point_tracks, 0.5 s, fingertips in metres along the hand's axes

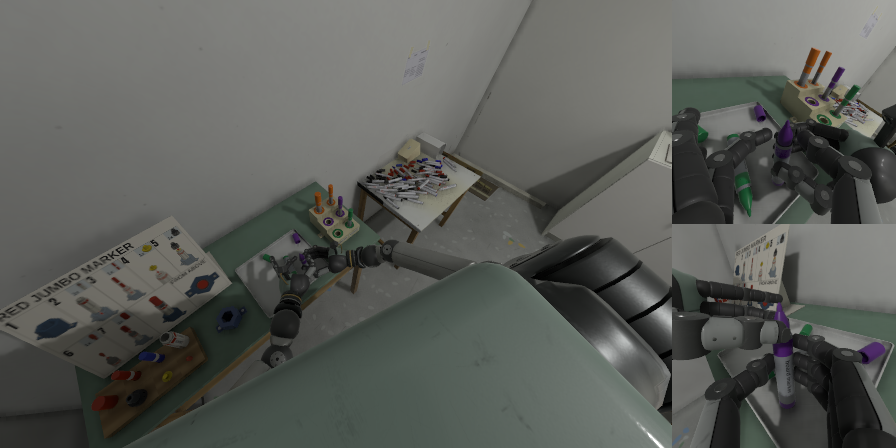R -106 139 799, -98 12 12, -2 -76 65, 15, tips 0 -17 144, 23 16 146, 0 16 147, -23 16 146. L -120 119 761, 4 -61 79, 98 -14 -16, 28, tips 0 25 145, 23 -94 136, 0 -21 146, -23 -94 135. Base. Camera 806, 0 -57 -82
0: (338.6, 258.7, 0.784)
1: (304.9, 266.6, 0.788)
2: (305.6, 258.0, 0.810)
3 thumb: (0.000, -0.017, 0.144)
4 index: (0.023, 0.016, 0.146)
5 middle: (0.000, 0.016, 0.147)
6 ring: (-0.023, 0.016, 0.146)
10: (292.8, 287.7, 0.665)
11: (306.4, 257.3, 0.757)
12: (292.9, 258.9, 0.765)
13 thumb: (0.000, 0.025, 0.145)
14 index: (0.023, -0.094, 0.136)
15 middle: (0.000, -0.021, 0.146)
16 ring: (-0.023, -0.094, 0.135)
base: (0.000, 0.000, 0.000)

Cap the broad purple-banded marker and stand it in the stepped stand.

0: (338.6, 258.8, 0.784)
1: (305.0, 264.8, 0.792)
2: (305.4, 259.9, 0.805)
3 thumb: (0.000, 0.010, 0.130)
4 index: (0.023, 0.002, 0.141)
5 middle: (0.000, -0.001, 0.140)
6 ring: (-0.023, 0.000, 0.141)
10: (277.1, 280.9, 0.620)
11: (292.8, 255.7, 0.728)
12: (278.9, 259.6, 0.734)
13 thumb: (0.000, 0.024, 0.145)
14 index: (0.023, -0.102, 0.130)
15 middle: (0.000, -0.022, 0.146)
16 ring: (-0.023, -0.102, 0.130)
